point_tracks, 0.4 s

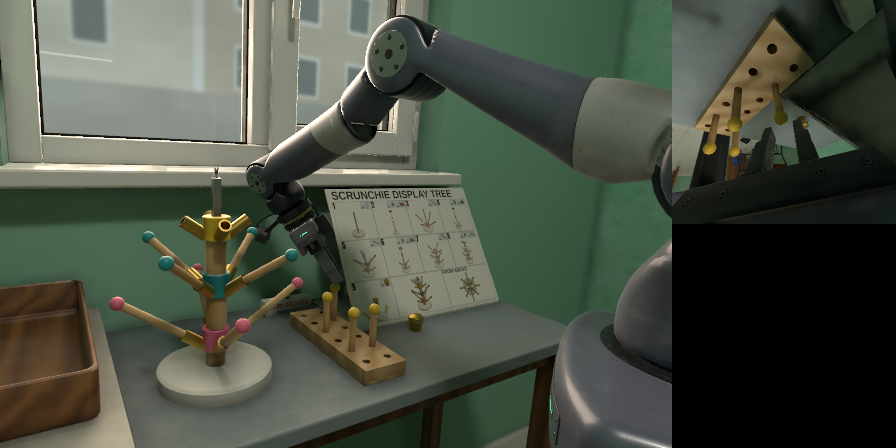R -1 97 847, 53 83 15, -1 -17 98, 27. Camera 357, 5 -98 -17
0: (300.2, 221.3, 0.828)
1: (334.8, 277.5, 0.824)
2: (334.4, 270.5, 0.870)

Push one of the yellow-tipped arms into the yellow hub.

0: (298.9, 248.7, 0.838)
1: (333.1, 304.5, 0.834)
2: (332.8, 296.1, 0.880)
